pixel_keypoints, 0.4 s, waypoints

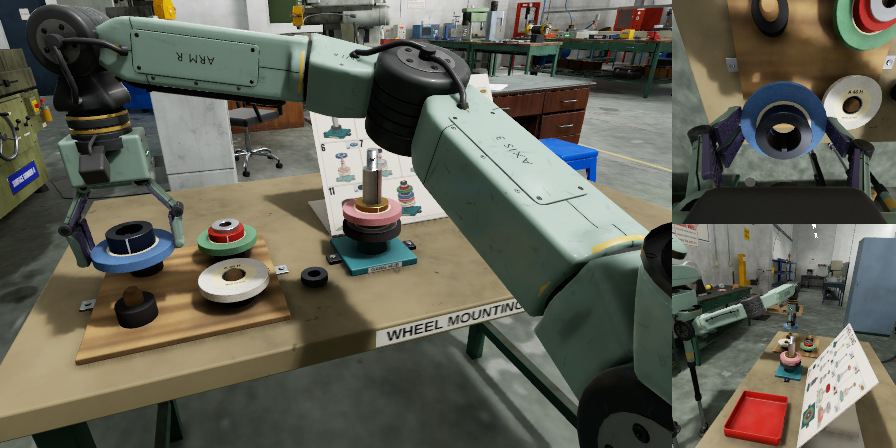R -264 29 547, 4 91 42, 96 -15 24, 99. Base. Camera 359, -3 -90 -42

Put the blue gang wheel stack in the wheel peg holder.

R268448519246586518335564516 B500500500
